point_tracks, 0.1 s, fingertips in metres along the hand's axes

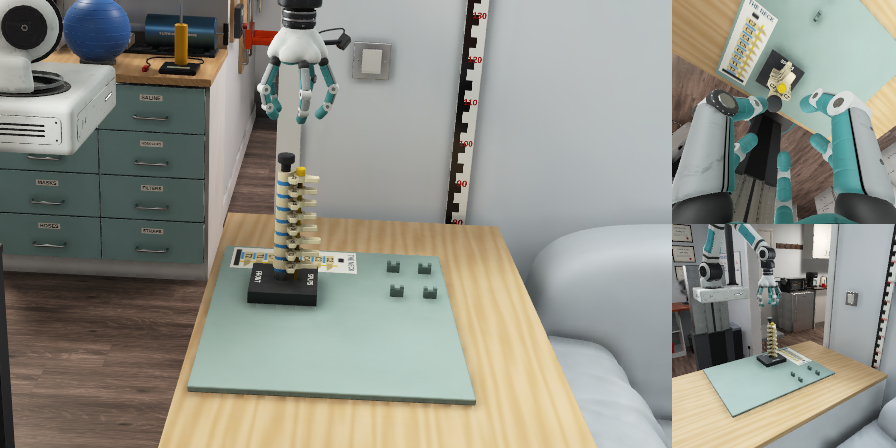R -73 -206 1757, -6 93 35, -35 31 -88, 70, tips 0 -43 147, 41 -14 147, 25 35 147, -25 35 147, -41 -14 147. Base. Camera 802, 6 -94 -35
0: (297.2, 42.0, 1.715)
1: (303.8, 103.5, 1.797)
2: (284.7, 113.9, 1.717)
3 thumb: (0.000, -0.043, 0.147)
4 index: (0.041, -0.014, 0.147)
5 middle: (0.025, 0.035, 0.147)
6 ring: (-0.025, 0.035, 0.147)
7 little: (-0.041, -0.014, 0.147)
base: (0.000, 0.000, 0.000)

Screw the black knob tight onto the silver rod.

done
